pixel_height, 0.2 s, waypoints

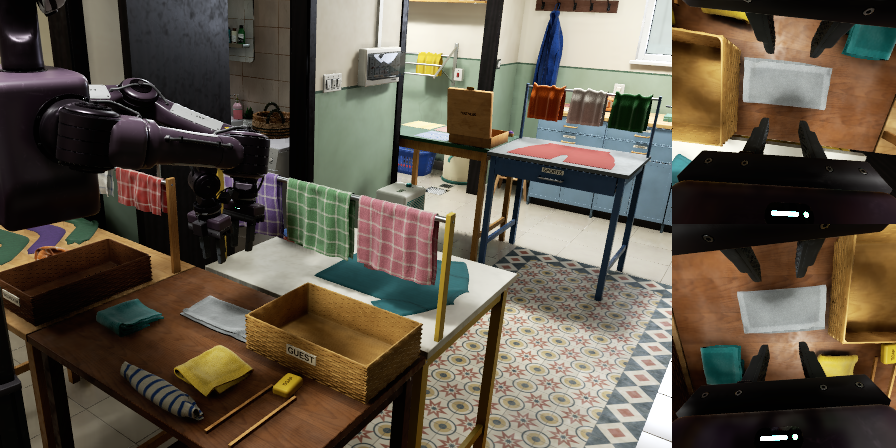R -299 625 1444, 6 99 11, 84 1 -54, 42. L -241 626 1531, -7 99 -10, -84 0 54, 42. Base. Camera 839, 1 34 94, 100 -3 0

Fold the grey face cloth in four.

R213255212500500500500 L240244211500500500500 B500500500
